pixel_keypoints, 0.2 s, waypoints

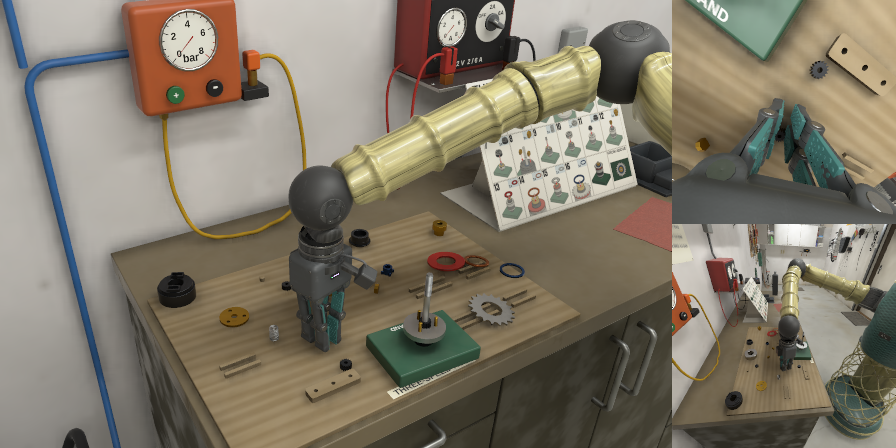R -23 164 960, -1 86 51, -69 36 -63, 13. Camera 654, 1 -86 -51

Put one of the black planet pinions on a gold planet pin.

R486554496493645495481657499
